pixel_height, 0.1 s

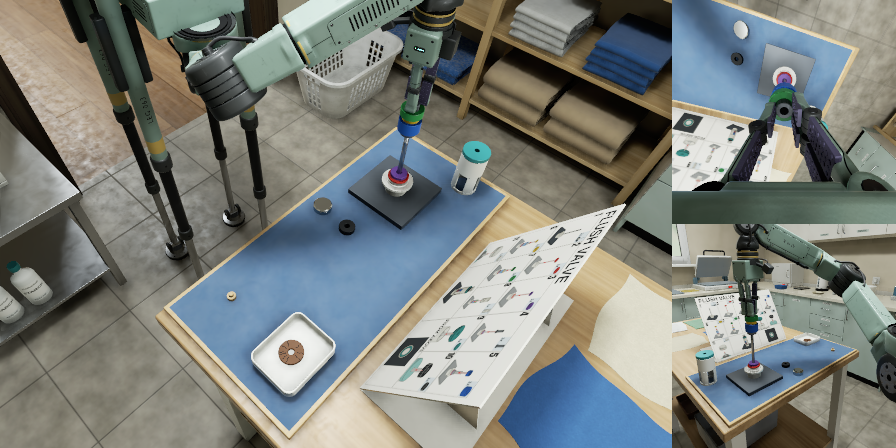R 167 530 688, 0 100 0, 45 0 89, 20. Base. Camera 804, 4 80 60, 100 -5 0

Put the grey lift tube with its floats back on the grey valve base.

R412108250500500500480 B500500500
